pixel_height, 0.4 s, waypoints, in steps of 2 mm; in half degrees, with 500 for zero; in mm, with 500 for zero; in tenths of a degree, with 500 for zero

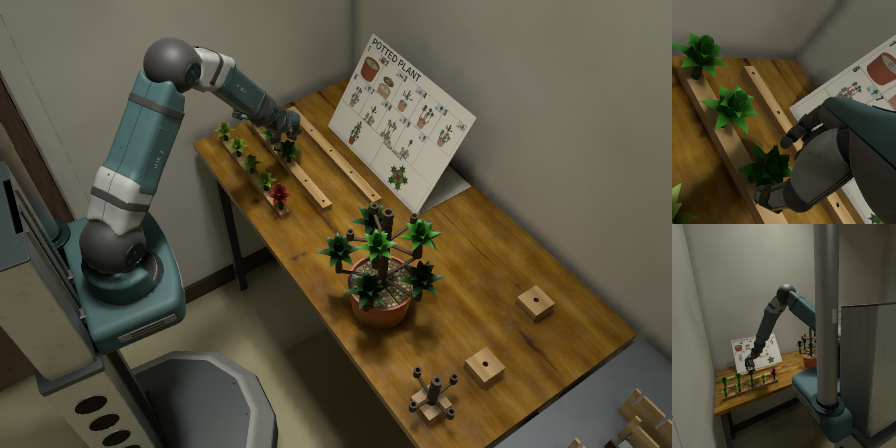R -135 1137 1216, -3 100 1, 53 0 85, 34, tips 15 13 124, 15 80 125, 7 44 75. Base. Camera 1976, 0 77 64, 100 0 0

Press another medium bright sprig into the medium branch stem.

R287145416500500500498t500503500i500498500m500500500 B500500500
